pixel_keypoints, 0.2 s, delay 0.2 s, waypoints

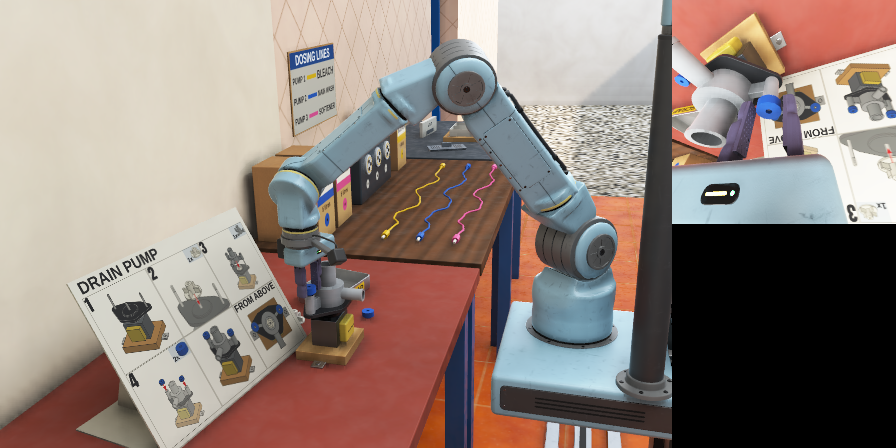R -58 119 1254, 4 95 30, -55 27 -79, 33. Base. Camera 643, -5 -95 -30

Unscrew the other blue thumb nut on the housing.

R459500509479592493449594525 B500501500
